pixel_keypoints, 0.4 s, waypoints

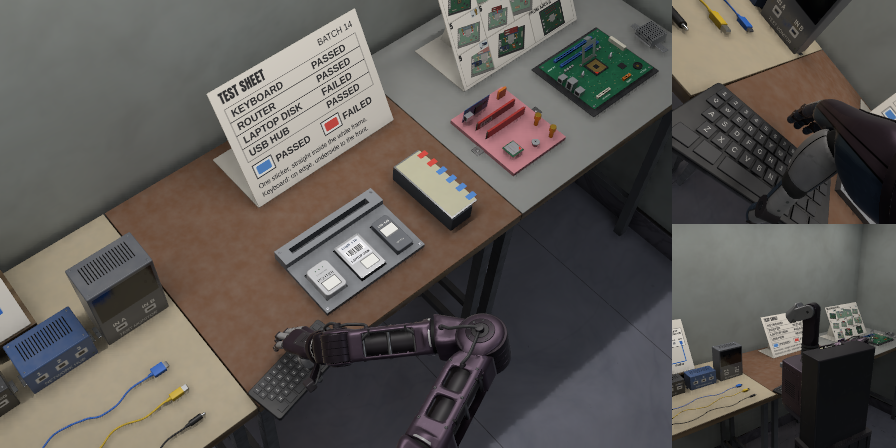R -77 282 1748, 0 56 83, -77 -52 36, 81, tips 13 -16 100, 17 95 101, 4 96 102, -11 96 99, -24 94 82. Base. Camera 2430, -2 -57 -82

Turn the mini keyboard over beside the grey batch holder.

R476682486486734496451688486t499510504i500489504m500486504r500487503l501486508 B500500500
